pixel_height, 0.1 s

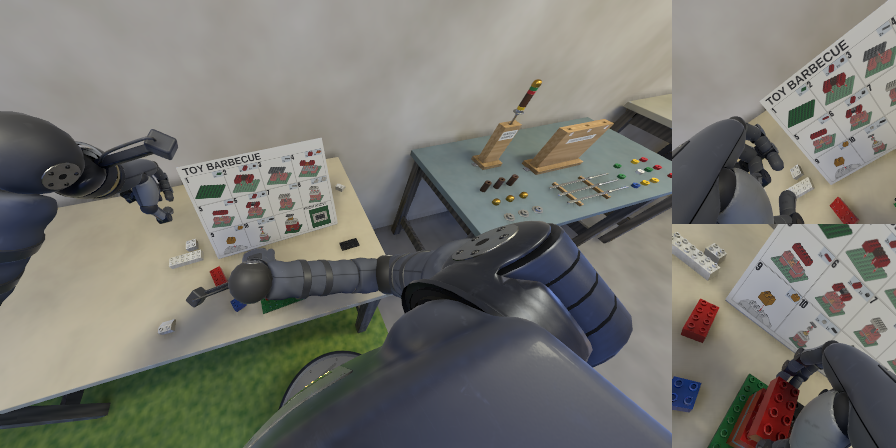R -202 569 248, -1 100 0, -36 0 93, 58, tips 15 10 124, 24 83 125, 6 83 125, -10 42 56, -22 42 51. L -314 323 280, 0 100 0, 37 0 -93, 12, tips 18 -28 106, 17 -66 108, 6 -44 74, -10 -40 66, -22 -39 59. Base. Head -37 53. Camera 663, 0 80 60, 100 0 0

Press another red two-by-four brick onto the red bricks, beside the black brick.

R261278083500500500485t502533494i499483498m499483496r500500501l501500500 L170207339500500500501t500500500i500500500m500500500r500500500l500500500 B500500500 E501500
